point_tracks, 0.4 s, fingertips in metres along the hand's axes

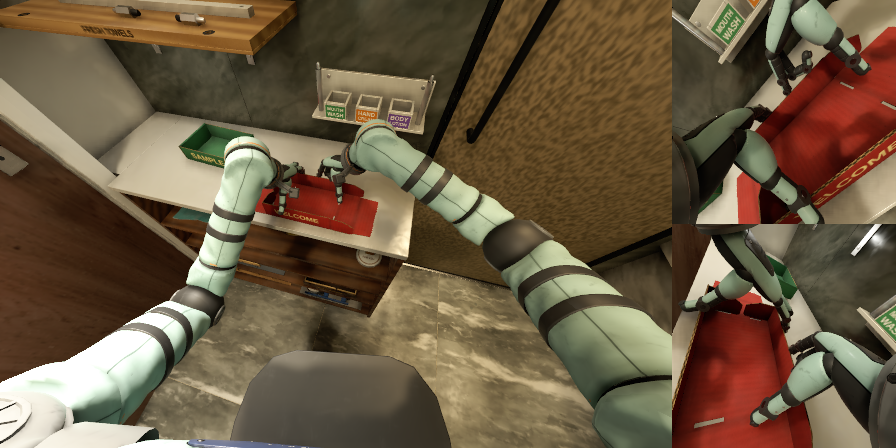R -19 -95 584, -16 63 76, -57 -69 45, 61, tips 13 -10 103, 13 89 104, 5 37 63. L -114 -78 586, 0 57 82, -26 80 -55, 81, tips 12 31 90, 18 -111 89, 4 -109 93. Base. Camera 1283, -1 -54 -84
0: (335.4, 145.4, 0.493)
1: (336.7, 196.3, 0.566)
2: (319.6, 177.2, 0.602)
3 thumb: (0.013, -0.010, 0.103)
4 index: (0.013, 0.089, 0.104)
5 middle: (0.005, 0.037, 0.063)
10: (282.6, 155.9, 0.488)
11: (284.2, 207.8, 0.559)
12: (298.3, 179.9, 0.614)
13 thumb: (0.012, 0.031, 0.090)
14 index: (0.018, -0.111, 0.089)
15 middle: (0.004, -0.109, 0.093)
base: (0.000, 0.000, 0.000)

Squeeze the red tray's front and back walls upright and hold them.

0: (352.2, 148.0, 0.495)
1: (349.3, 196.3, 0.576)
2: (333.5, 175.2, 0.609)
4 index: (0.014, 0.089, 0.104)
10: (282.9, 157.1, 0.492)
11: (284.6, 208.2, 0.564)
12: (298.4, 180.4, 0.619)
13 thumb: (0.012, 0.027, 0.093)
14 index: (0.018, -0.106, 0.092)
15 middle: (0.004, -0.108, 0.093)
